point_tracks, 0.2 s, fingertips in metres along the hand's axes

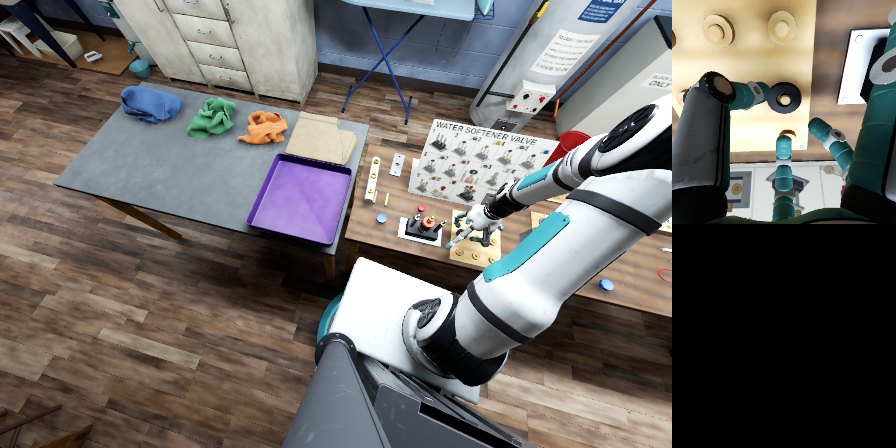R 496 23 873, 0 40 92, -32 -87 38, 52, tips 0 -34 146, 113 -37 129, 20 28 146, -20 28 147, -112 -36 130. Base. Camera 1674, 0 -40 -92
0: (485.9, 215.3, 0.763)
1: (472.1, 237.6, 0.859)
2: (461.8, 220.7, 0.886)
3 thumb: (0.000, -0.034, 0.146)
4 index: (0.113, -0.037, 0.129)
5 middle: (0.020, 0.028, 0.146)
6 ring: (-0.020, 0.028, 0.147)
7 little: (-0.112, -0.036, 0.130)
base: (0.000, 0.000, 0.000)

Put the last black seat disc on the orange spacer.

0: (483.6, 216.8, 0.774)
1: (470.2, 238.6, 0.871)
2: (460.2, 221.9, 0.898)
3 thumb: (0.000, -0.033, 0.146)
4 index: (0.112, -0.037, 0.129)
5 middle: (0.021, 0.028, 0.146)
6 ring: (-0.020, 0.028, 0.146)
7 little: (-0.114, -0.037, 0.128)
